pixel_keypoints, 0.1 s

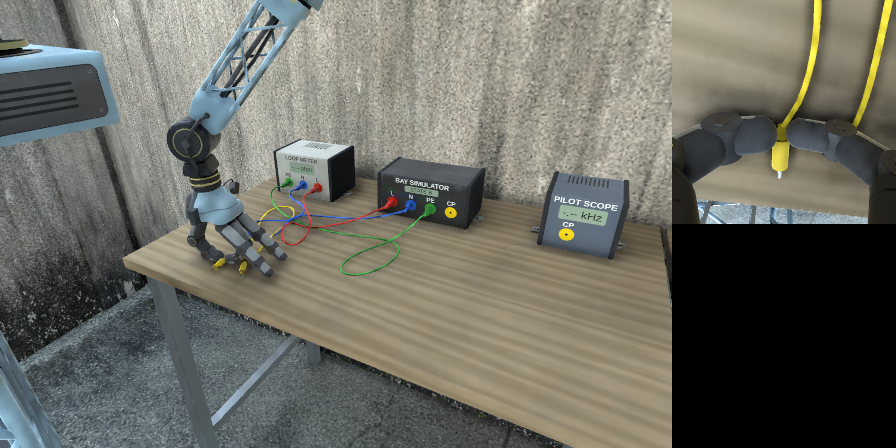R -242 81 927, 9 89 45, 93 9 -36, 6, tips 0 -17 156, 30 125 157, 0 12 159, -30 124 157. Camera 489, -5 -89 -46

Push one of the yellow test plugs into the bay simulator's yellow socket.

R378483503387556501394558504t500500502i500500500m500498501r500500500
